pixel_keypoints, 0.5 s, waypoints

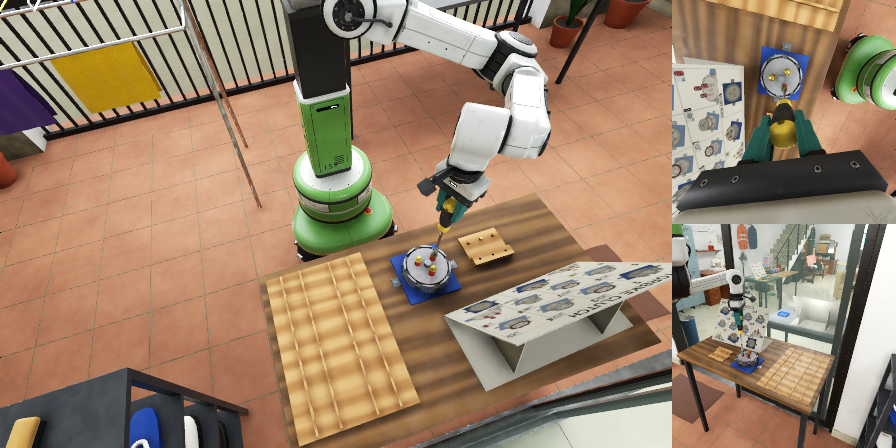R 250 -30 736, 7 56 83, -62 -62 47, 31. Base. Camera 884, -7 -56 -83

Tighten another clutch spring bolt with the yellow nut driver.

R625423500611484510613473491 B500500500
